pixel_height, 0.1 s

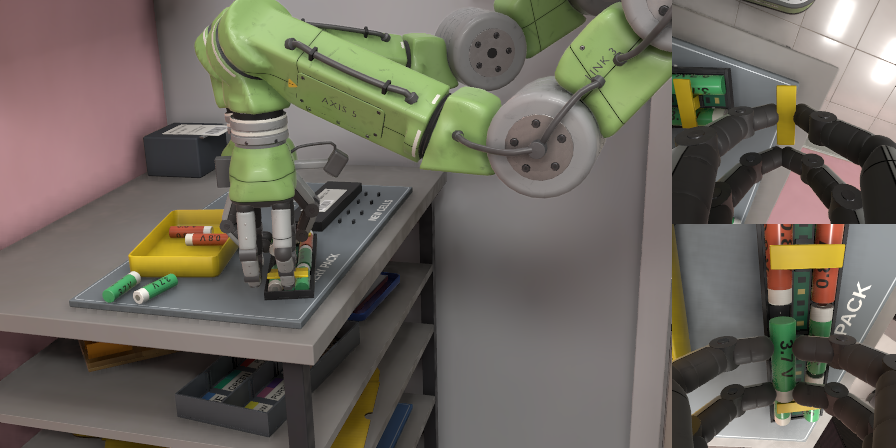R -93 385 1046, 14 99 -9, 99 -14 1, 11, tips 19 -14 130, 18 13 130, -18 13 130, -18 -14 131. L -90 363 904, 0 100 0, 0 0 -100, 6, tips 19 12 145, 18 -10 145, -18 -5 145, -18 3 145. Base. Camera 425, -2 32 95, 100 5 0

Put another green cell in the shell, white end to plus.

R279250035500500500489t499506496i500489493m500488493r500513492 L270273062500500500494t500464476i499551452m500548454r500452453 B500500500
